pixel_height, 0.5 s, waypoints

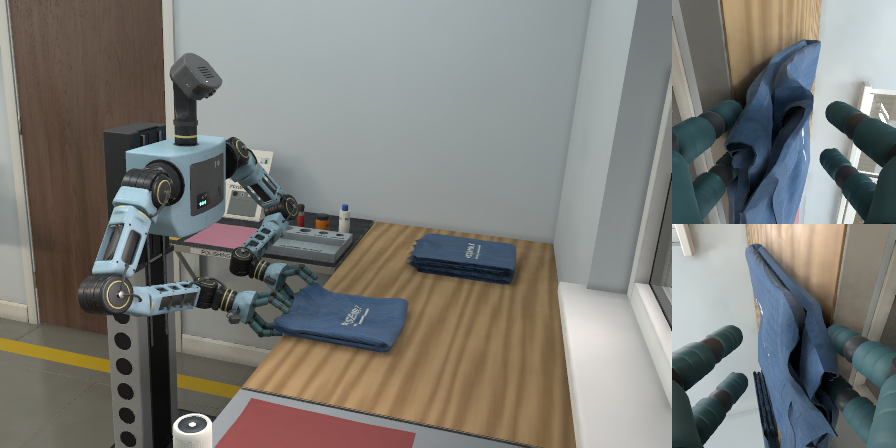R -106 743 1542, 97 24 -10, -23 97 7, 52, tips 19 -34 131, 19 34 131, -19 34 131, -19 -34 131. L -47 742 1737, 93 25 -28, 24 -97 -7, 52, tips 19 34 131, 19 -34 131, -19 -34 131, -19 34 131. Base. Camera 779, 1 30 96, 100 -5 0

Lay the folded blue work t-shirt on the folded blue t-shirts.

R283317038505499518492t500504500i500497500m500496500r500504500 L309289039505500518491t500496500i500504500m500503500r500496500
